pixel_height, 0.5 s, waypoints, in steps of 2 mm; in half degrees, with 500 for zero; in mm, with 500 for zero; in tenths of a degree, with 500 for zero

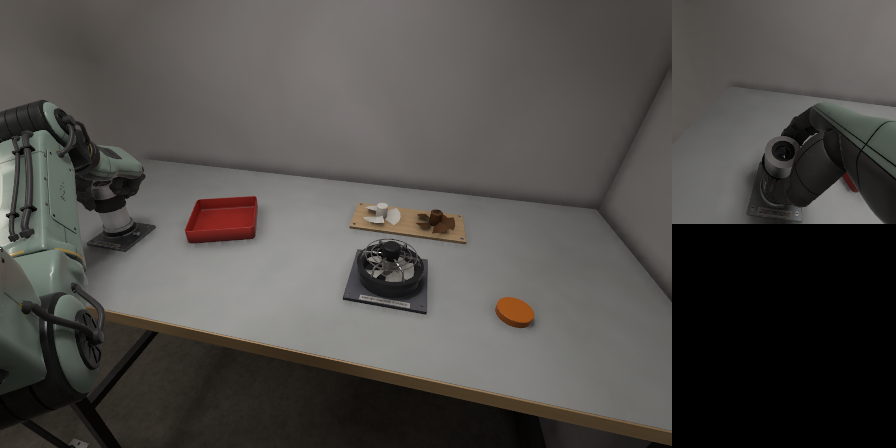R -484 345 640, -44 88 20, 43 0 90, 53, tips 20 20 149, 30 91 150, 8 91 150, -13 52 67. Base. Camera 1312, 1 54 84, 100 -1 0

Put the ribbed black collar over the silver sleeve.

R113210465500500500485t501513498i499494500m500494499r500500500 B500500500
